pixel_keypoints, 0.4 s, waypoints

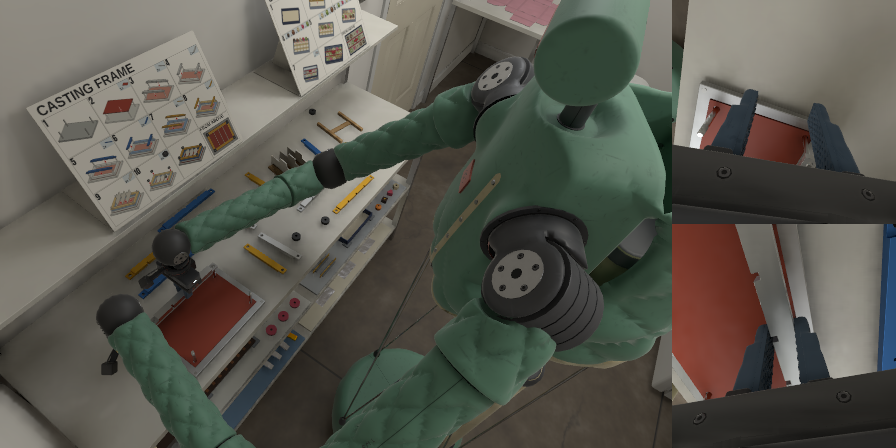R -417 184 1246, -11 62 78, -82 -50 27, 20. L -464 316 1086, -12 62 78, -90 -40 18, 46. Base. Camera 2027, 12 -62 -78

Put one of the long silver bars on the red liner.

R343566507352604509346598504 L295664500297686499317703501 B500501500
